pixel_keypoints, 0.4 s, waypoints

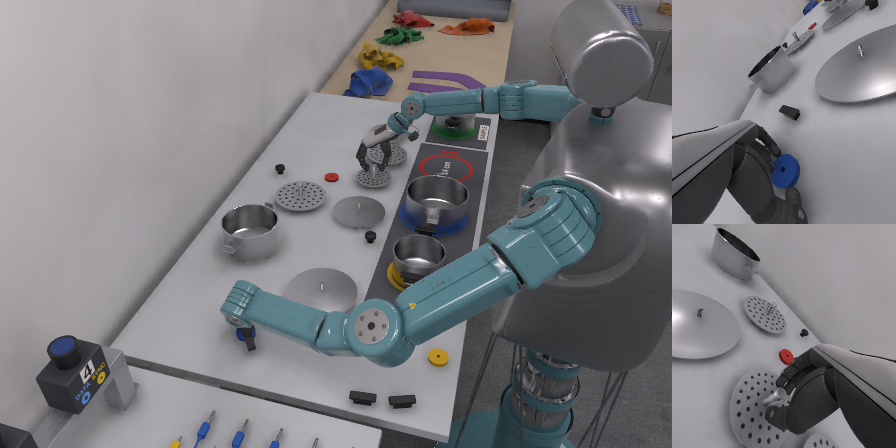R 114 -169 1724, 0 80 60, -99 -7 9, 28, tips 15 25 124, 21 69 125, 4 68 125. L -195 241 1260, 1 80 60, 40 55 -74, 31, tips 15 -15 108, 16 -79 109, 6 -43 75. Base. Camera 1796, 0 -80 -60

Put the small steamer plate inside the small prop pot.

R539360501543415501530414501t500503500i500498500m500498500 L405605501413675502408654499t501498499i500502499m500500500 B500500500
